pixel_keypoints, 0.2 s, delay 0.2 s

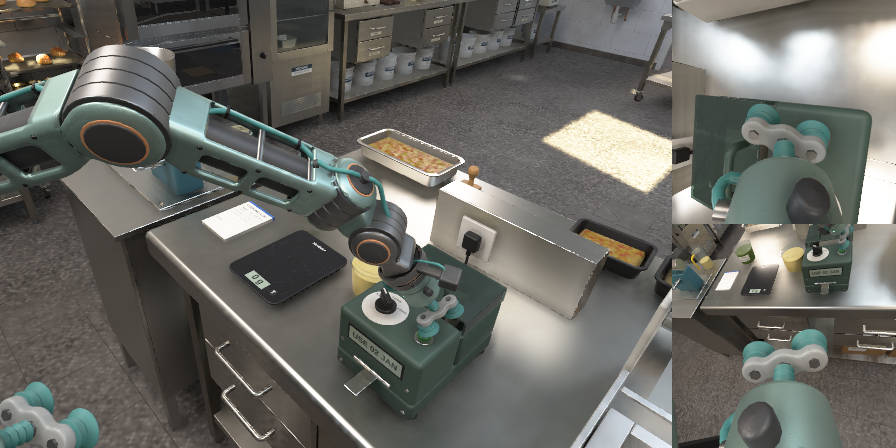R -217 151 370, 32 -1 95, 90 32 -30, 40. L 161 143 712, 55 69 46, -73 67 -13, 40. Camera 685, 4 -82 -56

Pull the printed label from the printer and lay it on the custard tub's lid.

R092887498198758499252810498 L514550460541653462571611464
